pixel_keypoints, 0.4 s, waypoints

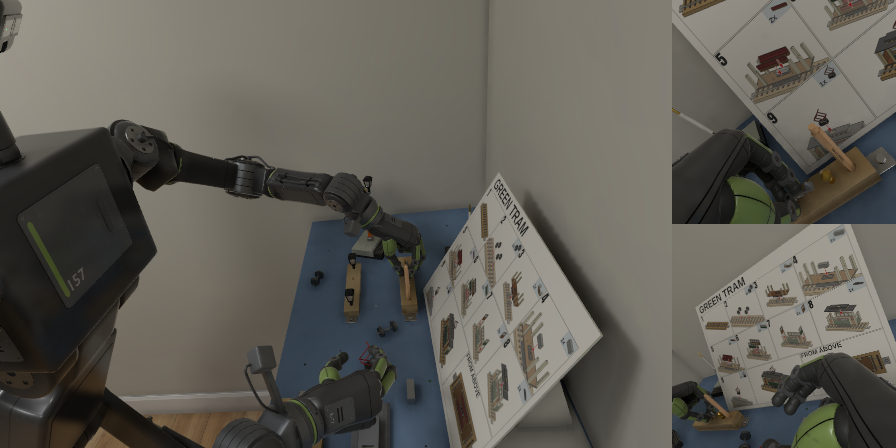R 33 199 670, 14 -17 97, 99 -7 -15, 30, tips 15 24 124, 24 69 125, 6 69 126, -10 40 66, -21 39 59. L 150 100 975, 17 85 49, -98 11 16, 2, tips 15 -39 125, 24 -55 126, 6 -57 125, -10 -40 62, -21 -40 56. Base. Camera 635, -14 -86 -49

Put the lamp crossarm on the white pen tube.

R511766500503699501539698500t500500500i500500500m500500500r500500500l500500500 L576451481578526482585525483t501492498i499503499m500504498r500499498l500499498 B500501500
